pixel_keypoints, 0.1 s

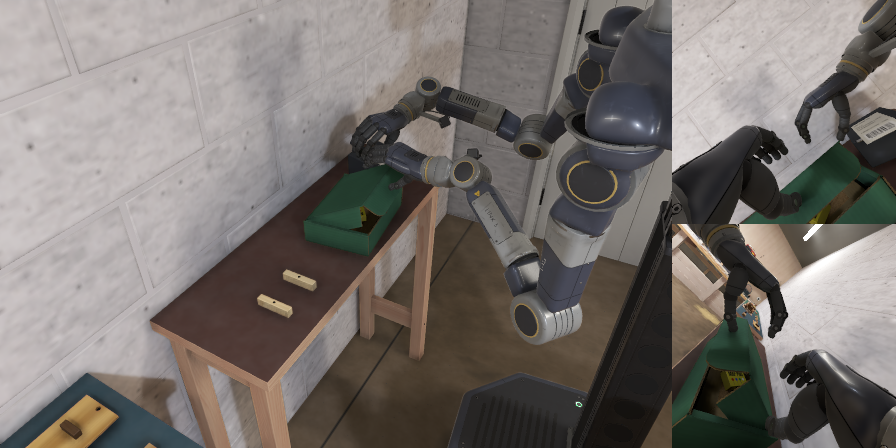R 87 -172 1319, -50 82 28, -55 -5 -84, 56, tips 15 11 124, 22 82 125, 4 82 126, -12 83 122, -27 85 109. L 113 -119 1207, -48 37 80, 60 80 -1, 56, tips 14 -11 124, 21 -82 125, 4 -82 126, -12 -83 122, -28 -85 109. Base. Camera 767, -4 -81 -58

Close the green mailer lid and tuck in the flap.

R545330495530395498517393502t500500500i500500500m500500500r500500500l500499500 L576387501555441501537406501t501500500i500500500r500499500l500500500 B500500500
